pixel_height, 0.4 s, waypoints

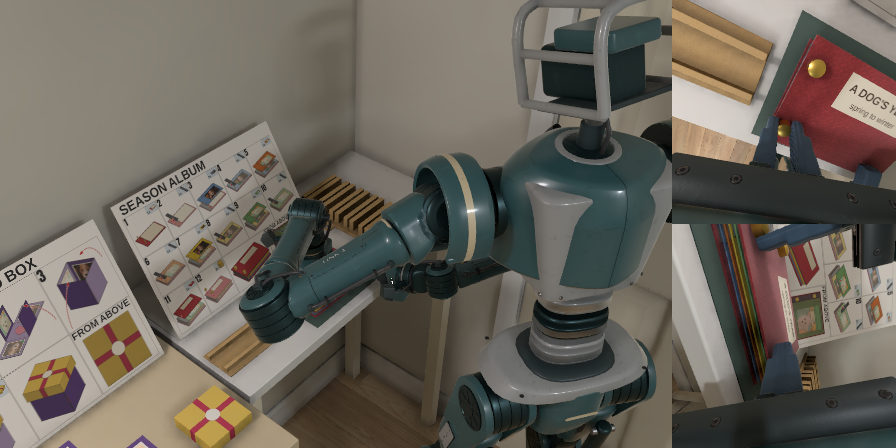R 38 1112 1263, -81 29 51, -25 -96 15, 0. L -56 1110 1179, 0 100 1, 49 -1 87, 15. Base. Camera 1155, 0 62 79, 100 0 0

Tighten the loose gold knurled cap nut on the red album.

R354268041500500500500 L310294045500604502486 B500500500
